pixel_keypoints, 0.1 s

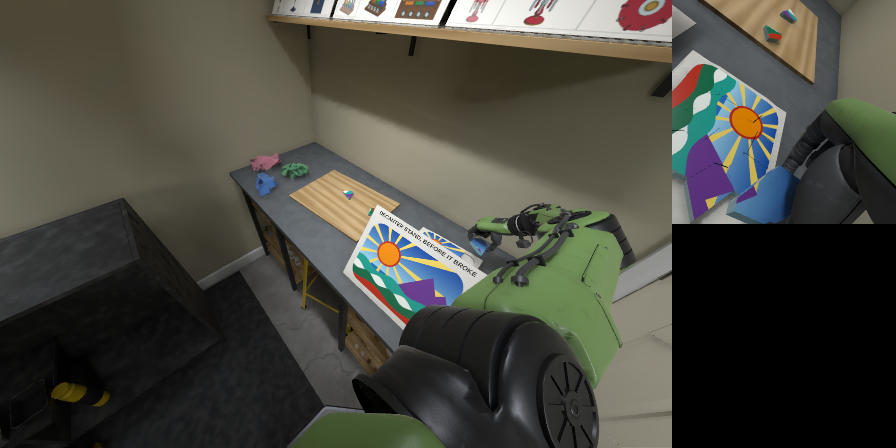R 508 68 790, 11 66 74, -58 -57 59, 30, tips 15 16 124, 15 77 125, 7 45 63, -10 43 56. Base. Head -40 45. Camera 734, 0 -70 -71

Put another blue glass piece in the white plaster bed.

R655494505646533510636524498t501512499i501489498m500500500r500499501 B500500500 E501500
